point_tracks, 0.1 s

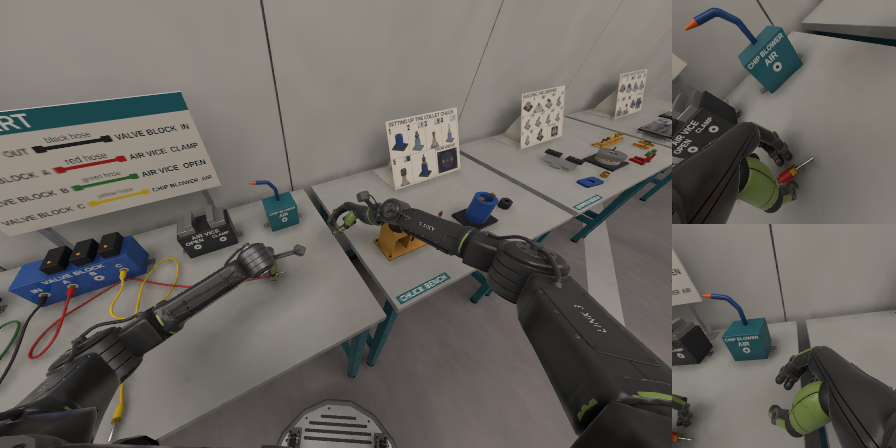R -7 8 738, -69 60 40, -20 -69 70, 28, tips 15 25 124, 24 68 125, 6 68 125, -10 40 66, -22 39 60. L -200 156 713, 1 74 68, 34 63 -69, 27, tips 15 -26 124, 23 -68 125, 6 -68 125, -10 -40 66, -21 -39 60. Base. Camera 628, 0 -71 -70
0: (359.7, 202.1, 0.691)
1: (334.4, 230.6, 0.722)
2: (331.5, 220.5, 0.755)
3: (0.015, 0.025, 0.124)
4: (0.024, 0.068, 0.125)
5: (0.006, 0.068, 0.125)
6: (-0.010, 0.040, 0.066)
7: (-0.022, 0.039, 0.060)
10: (263.8, 247.0, 0.632)
11: (273.2, 278.0, 0.697)
12: (271.0, 266.4, 0.730)
13: (0.015, -0.026, 0.124)
14: (0.023, -0.068, 0.125)
15: (0.006, -0.068, 0.125)
16: (-0.010, -0.040, 0.066)
17: (-0.021, -0.039, 0.060)
base: (0.000, 0.000, 0.000)

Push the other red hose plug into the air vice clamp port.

6: (-0.010, 0.040, 0.065)
7: (-0.021, 0.039, 0.060)
10: (263.8, 247.5, 0.633)
11: (273.2, 278.4, 0.698)
12: (271.0, 267.0, 0.730)
13: (0.015, -0.027, 0.124)
14: (0.023, -0.066, 0.125)
15: (0.006, -0.066, 0.125)
16: (-0.010, -0.040, 0.065)
